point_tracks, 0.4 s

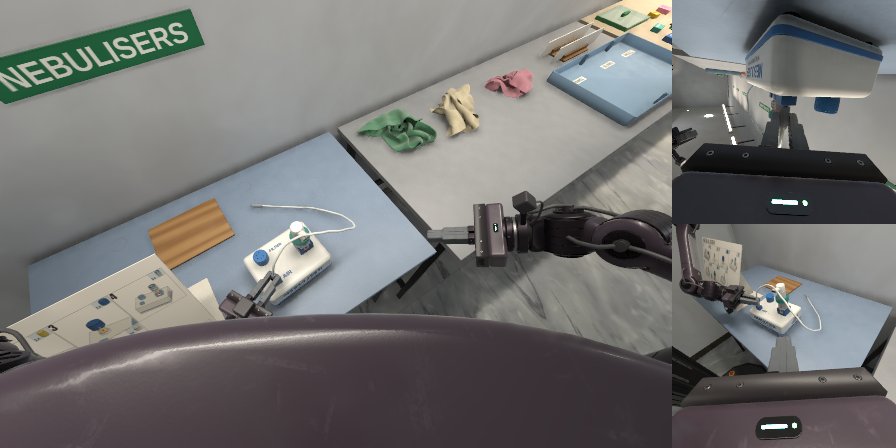R 199 25 526, -87 5 49, 21 -86 47, 0. L -154 133 631, 46 -69 56, -89 -40 23, 12. Base. Camera 1527, 0 -49 -87
0: (503.3, 233.3, 0.467)
1: (432.9, 239.5, 0.521)
2: (433.3, 230.9, 0.530)
10: (239.1, 322.2, 0.564)
11: (266.3, 274.7, 0.635)
12: (277.3, 280.6, 0.628)
base: (0.000, 0.000, 0.000)

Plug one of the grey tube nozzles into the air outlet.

0: (503.1, 232.7, 0.468)
1: (432.8, 239.0, 0.521)
2: (433.2, 230.4, 0.531)
10: (243.1, 324.5, 0.575)
11: (270.1, 279.0, 0.650)
12: (277.1, 282.4, 0.645)
